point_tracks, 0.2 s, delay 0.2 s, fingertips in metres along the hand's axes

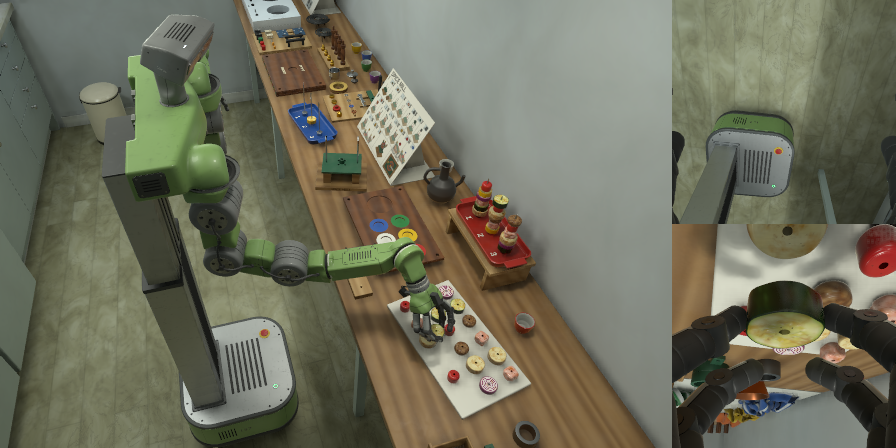R 286 298 1383, 42 86 30, 70 -51 50, 41, tips 18 -28 146, 18 29 147, -18 21 145, -18 -22 145. L -526 -471 2064, 0 70 71, 93 -26 25, 126, tips 18 74 147, 18 -74 147, -18 -74 147, -18 74 147. Base. Camera 2141, 0 -70 -71
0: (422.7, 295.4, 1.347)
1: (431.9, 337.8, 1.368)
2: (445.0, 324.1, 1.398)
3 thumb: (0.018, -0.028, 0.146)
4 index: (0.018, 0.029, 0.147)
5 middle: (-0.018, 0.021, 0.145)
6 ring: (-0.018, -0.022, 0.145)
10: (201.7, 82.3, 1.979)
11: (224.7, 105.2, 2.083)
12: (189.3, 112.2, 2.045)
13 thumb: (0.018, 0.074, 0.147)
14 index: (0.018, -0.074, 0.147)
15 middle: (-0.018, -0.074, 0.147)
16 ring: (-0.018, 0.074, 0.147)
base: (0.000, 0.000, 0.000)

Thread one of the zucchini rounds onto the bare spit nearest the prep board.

0: (405.0, 253.7, 1.374)
1: (419.5, 292.2, 1.403)
2: (426.7, 281.4, 1.430)
3 thumb: (0.018, -0.023, 0.145)
4 index: (0.018, 0.022, 0.145)
10: (201.6, 82.4, 1.980)
11: (224.6, 105.2, 2.084)
12: (189.3, 112.2, 2.046)
